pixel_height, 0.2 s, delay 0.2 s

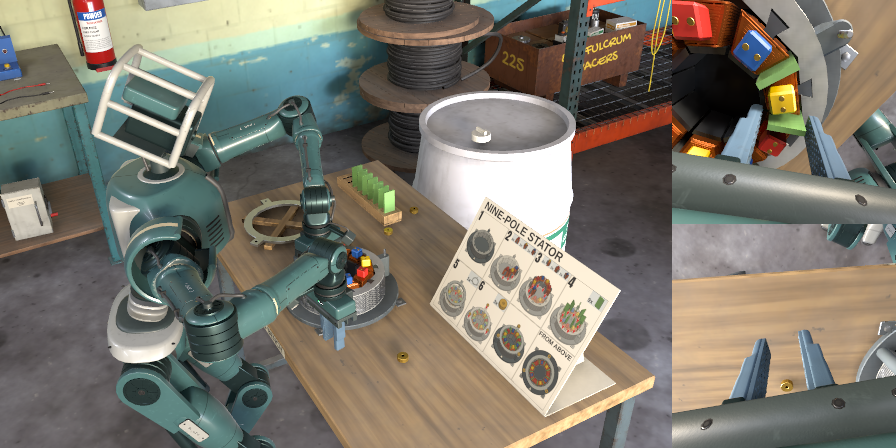R -56 996 1150, 1 100 0, -59 0 81, 30. L -91 1032 1425, -2 100 -2, -69 -2 -73, 43. Base. Camera 1130, -3 53 85, 100 5 0

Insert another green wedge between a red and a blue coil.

R333338133 L319267118 B500500500
